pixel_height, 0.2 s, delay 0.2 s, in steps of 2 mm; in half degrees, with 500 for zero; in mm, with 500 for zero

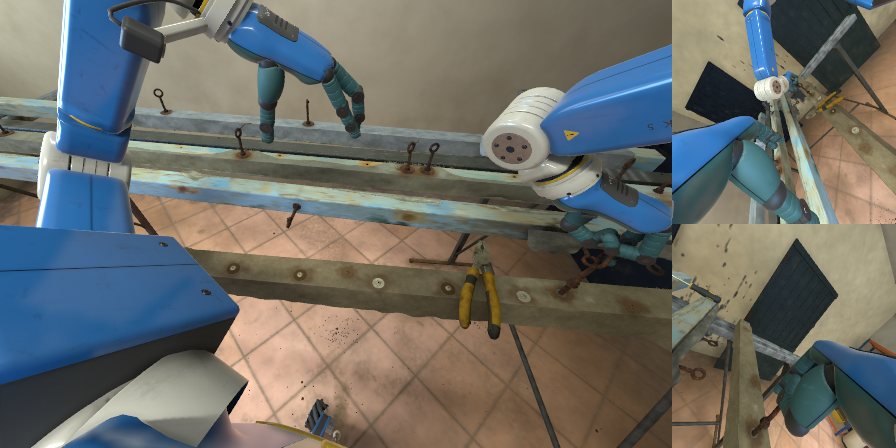R 371 293 216, 31 94 -13, 74 -33 -59, 0, tips 21 44 80, 16 53 126, 6 44 74. L -34 166 332, 8 98 18, -100 8 -2, 96, tips 15 13 123, 21 -106 124, 4 -107 125. Camera 1508, 0 72 69, 100 0 0

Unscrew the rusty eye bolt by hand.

R594266608500500500501t500500500i499502500m500500500 L306130671500500500500t500500500i500500499m500500500
